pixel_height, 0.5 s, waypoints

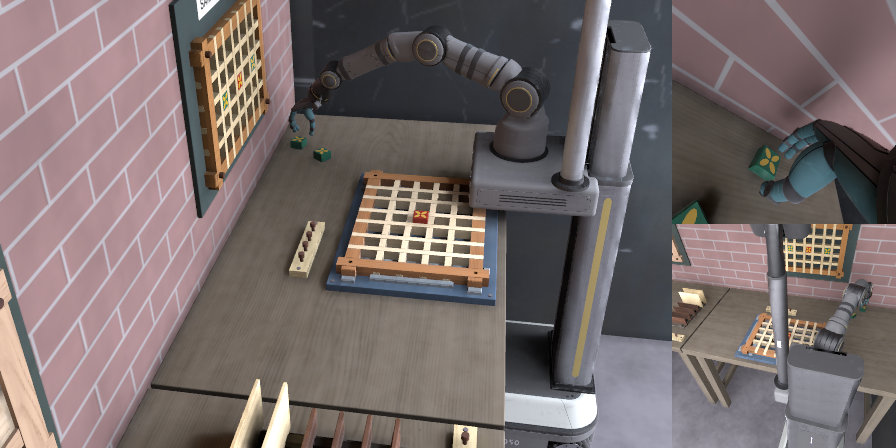R -120 1032 2132, 1 100 0, -84 1 54, 43, tips 12 12 104, 17 67 105, 3 67 105. Base. Camera 1072, -1 54 84, 100 2 0

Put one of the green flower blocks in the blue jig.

R296130031500490502501t500499500i500500500m500500500 B500500500
